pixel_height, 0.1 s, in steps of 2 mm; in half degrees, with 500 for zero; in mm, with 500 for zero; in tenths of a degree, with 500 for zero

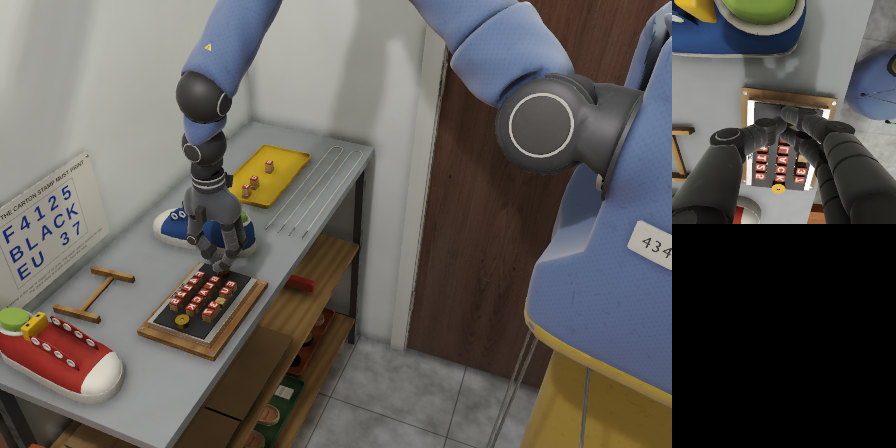R -219 777 904, 0 100 1, 95 0 -32, 0, tips 0 -8 176, 15 5 177, -15 5 178. Base. Camera 1670, 1 60 80, 100 -2 0

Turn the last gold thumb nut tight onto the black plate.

R218259447500451500500t500502499i500501500m500501500 B500500500
